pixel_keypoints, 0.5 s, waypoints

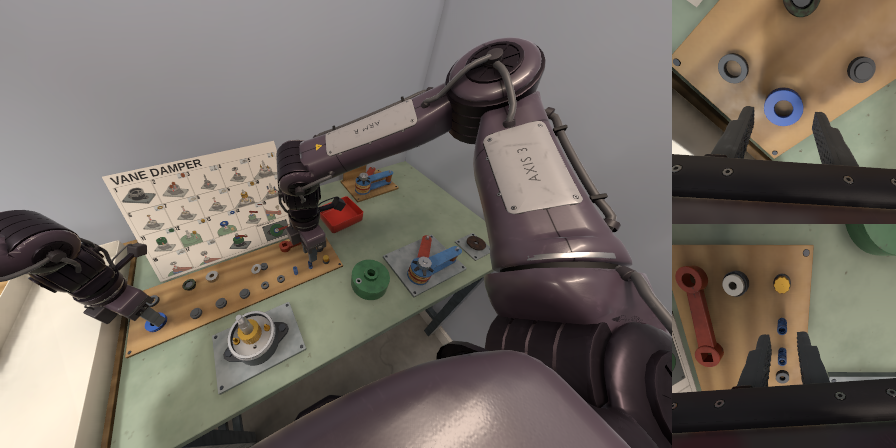R -71 79 608, 0 69 72, 52 62 -59, 25. L -440 214 521, 0 69 73, 95 23 -22, 57. Base. Camera 570, 0 -69 -73

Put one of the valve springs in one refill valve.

R470514563470546553478563555 L274599500 B500500500
